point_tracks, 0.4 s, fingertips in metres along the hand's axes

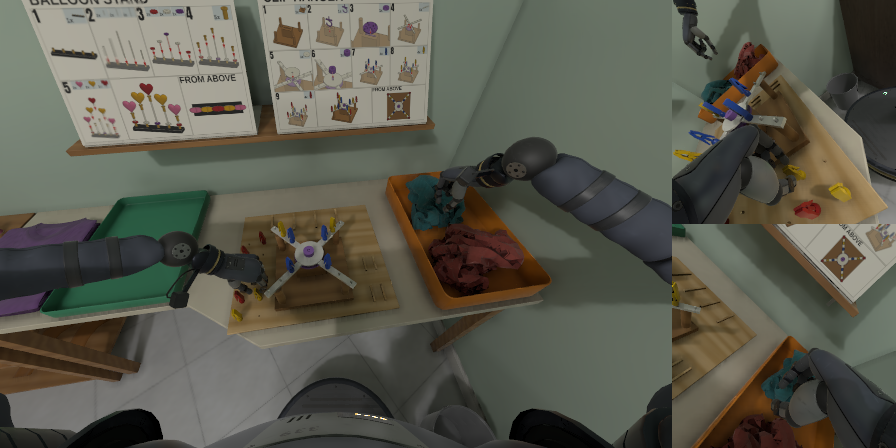R 287 -55 599, 0 66 75, -32 -72 62, 8, tips 15 31 125, 16 63 126, 6 44 74, -10 40 66, -21 39 60. L -218 178 605, 0 66 75, -99 12 -10, 7, tips 15 -31 124, 16 -63 126, 6 -43 74, -10 -41 66, -21 -39 60. Base. Head 0 49. Camera 636, 0 -66 -75
0: (461.4, 163.8, 0.508)
1: (445.4, 205.7, 0.590)
2: (439.1, 198.9, 0.607)
3 thumb: (0.015, 0.031, 0.125)
4 index: (0.016, 0.063, 0.126)
5 middle: (0.006, 0.044, 0.074)
6 ring: (-0.010, 0.040, 0.066)
7 little: (-0.021, 0.039, 0.060)
10: (240.0, 266.1, 0.514)
11: (249.1, 289.8, 0.603)
12: (259.5, 288.3, 0.606)
13 thumb: (0.015, -0.031, 0.124)
14 index: (0.016, -0.063, 0.126)
15 middle: (0.006, -0.043, 0.074)
16 ring: (-0.010, -0.041, 0.066)
17 little: (-0.021, -0.039, 0.060)
base: (0.000, 0.000, 0.000)
head: (0.000, 0.853)

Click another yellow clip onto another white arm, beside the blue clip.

0: (461.5, 163.8, 0.508)
1: (445.5, 205.7, 0.590)
2: (439.2, 198.9, 0.607)
10: (240.0, 266.1, 0.514)
11: (250.4, 289.6, 0.604)
12: (258.1, 288.5, 0.606)
13 thumb: (0.015, -0.034, 0.124)
14 index: (0.016, -0.057, 0.126)
15 middle: (0.006, -0.044, 0.074)
